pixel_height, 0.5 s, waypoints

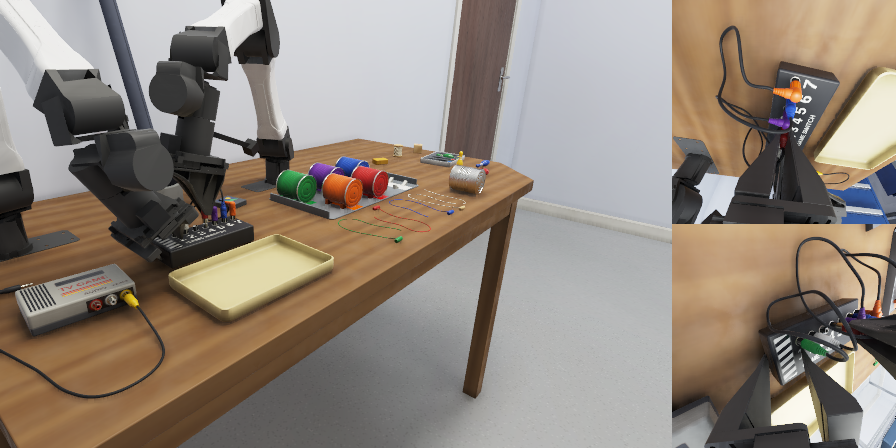R -261 284 618, 35 85 39, 56 -53 64, 43. L -215 248 693, -18 96 -20, 75 0 -66, 10. Camera 314, 1 36 93, 100 -3 0

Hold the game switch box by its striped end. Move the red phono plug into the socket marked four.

R165243030500500500499 L206212057500500500490
